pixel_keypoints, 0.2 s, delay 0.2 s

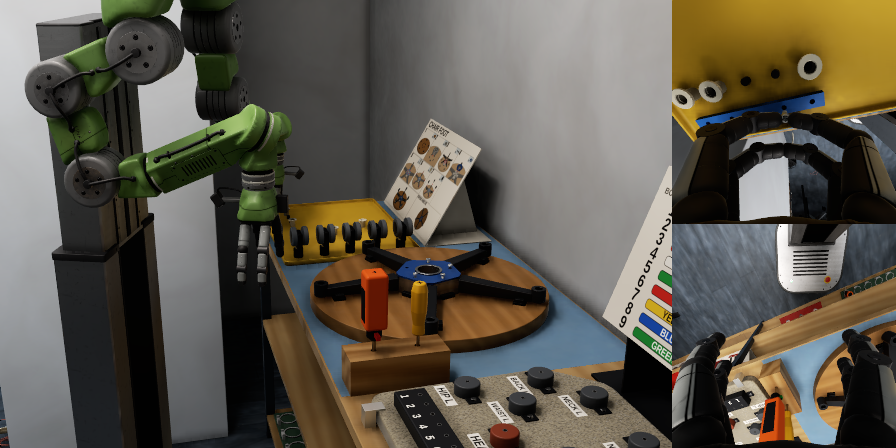R -138 74 1556, 1 95 32, 15 -31 94, 126, tips 18 -74 147, 18 74 147, -18 74 147, -18 -74 147. L -192 -34 2452, -8 94 32, -3 32 -95, 5, tips 18 11 131, 18 -10 131, -18 -6 129, -18 6 129. Base. Camera 782, -1 -95 -32

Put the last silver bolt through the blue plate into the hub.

R423466500416580500434538500 L450402481448463483449461479t500494496i500509495m500505497r500494497 B500500500
